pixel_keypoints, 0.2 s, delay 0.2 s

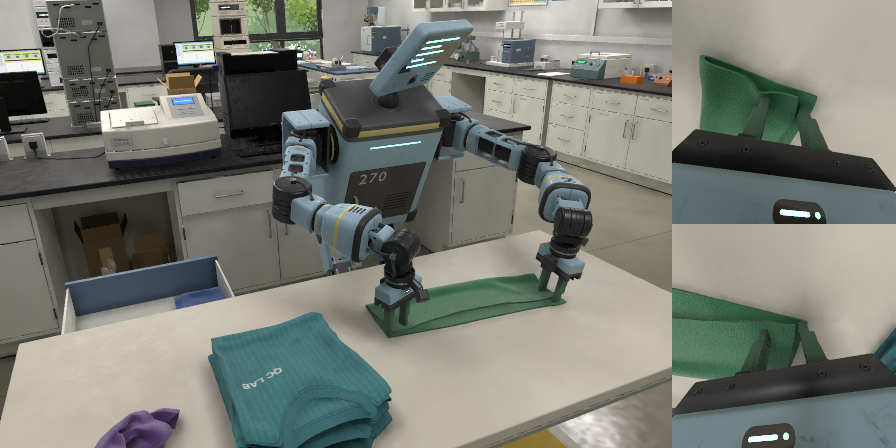R 143 238 1258, 0 89 46, -73 31 -60, 40. L 556 177 1382, -8 88 48, 38 47 -80, 40. Base. Camera 1516, -3 -93 -37

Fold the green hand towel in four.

R557588491 L729544491725614489706591494 B500500500
